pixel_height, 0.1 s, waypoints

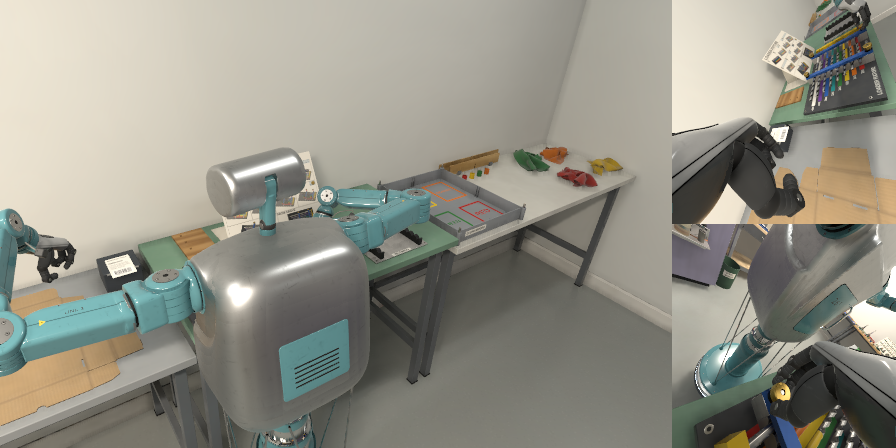R -15 893 1268, 1 100 0, -40 0 -92, 18, tips 10 30 124, 25 62 125, 5 65 125. L -654 742 964, -1 100 -1, -18 -1 -98, 16, tips 17 -25 106, 17 -69 108, 6 -43 74. Base. Camera 970, 3 50 86, 100 -5 0

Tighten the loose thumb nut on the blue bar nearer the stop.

R316264078501501500486t500500500i500501500m498500500 L060274228500500500499t500500500i500500500m500500500 B500500500
